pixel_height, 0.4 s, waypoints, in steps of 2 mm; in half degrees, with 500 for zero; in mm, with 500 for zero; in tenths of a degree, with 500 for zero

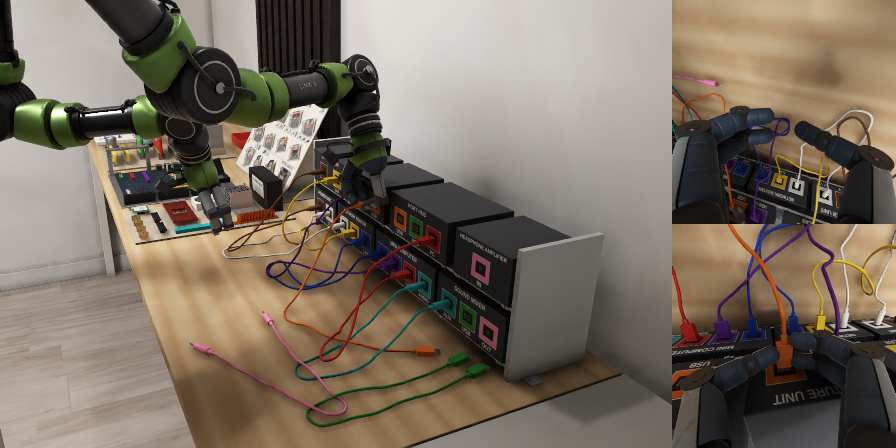R 50 384 1087, -5 99 16, -48 -16 86, 9, tips 0 -13 127, 12 14 131, -12 13 130. L -216 424 1067, 29 95 -14, -36 24 90, 20, tips 0 19 129, 12 -18 131, -12 -18 131. Base. Camera 1305, 0 36 93, 100 0 0

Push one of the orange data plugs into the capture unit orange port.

R366206462500500500491t500510495i500489493m500491495 L221231441500500501499t500500500i500500500m500500500 B500500500
